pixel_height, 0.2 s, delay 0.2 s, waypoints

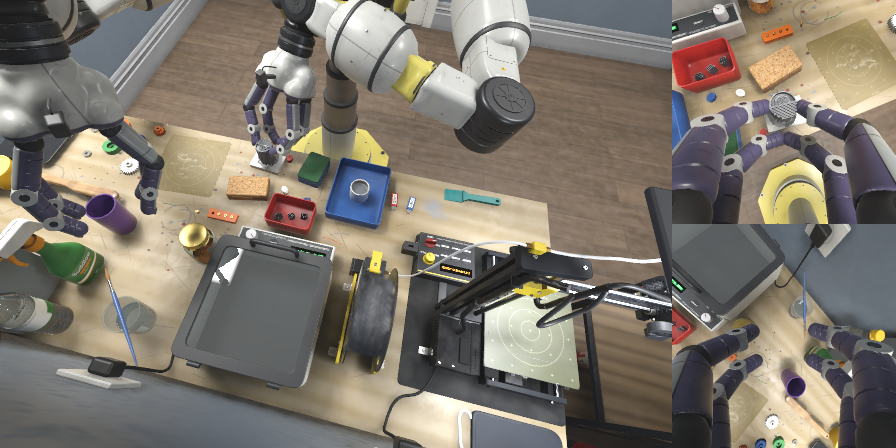R -387 494 276, 0 91 -42, -82 -24 -52, 80, tips 29 -53 235, 29 53 235, -29 52 235, -29 -52 235. L -159 682 593, -31 85 -43, -81 -1 58, 36, tips 30 29 235, 29 -33 234, -29 -10 228, -29 9 228. Camera 749, 3 90 44, 100 -3 0

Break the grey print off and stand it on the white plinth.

R110204255499500500500t500500500i500500500m500500500r500500500 L271144052500501501485t500471488i501538486m500518491r500482491
